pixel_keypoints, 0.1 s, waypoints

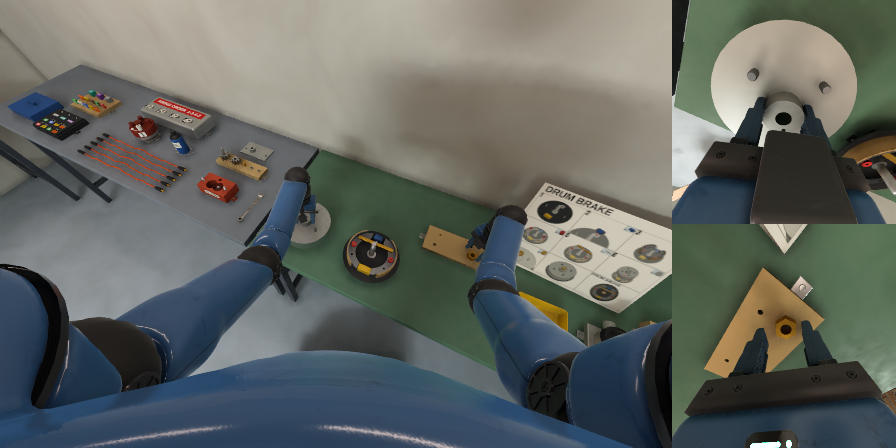R 508 101 924, 0 54 84, 37 78 -50, 48. L -118 -19 966, 0 54 84, 100 3 -2, 52. Base. Camera 1747, 0 -53 -85

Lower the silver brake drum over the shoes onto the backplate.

R655516499631528499643552499 L477454423488487432471486432 B500499500
